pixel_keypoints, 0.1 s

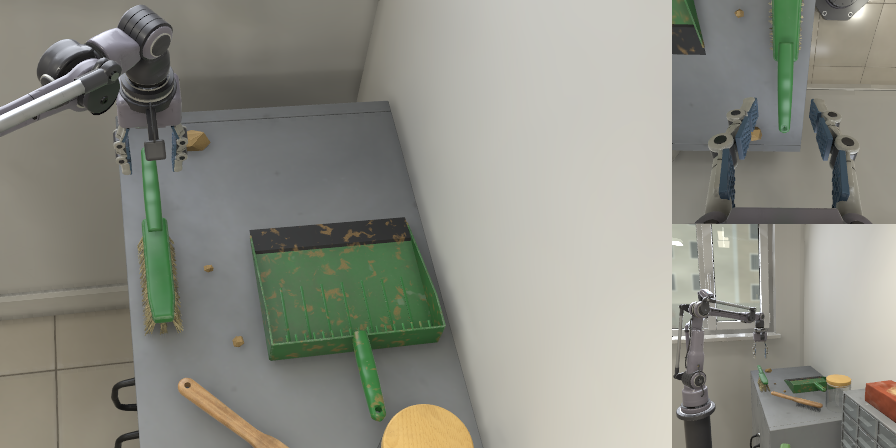R -248 -87 1286, -13 55 82, -98 8 -20, 54. Camera 1200, 13 -55 -82

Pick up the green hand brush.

R313346527341427524290432525
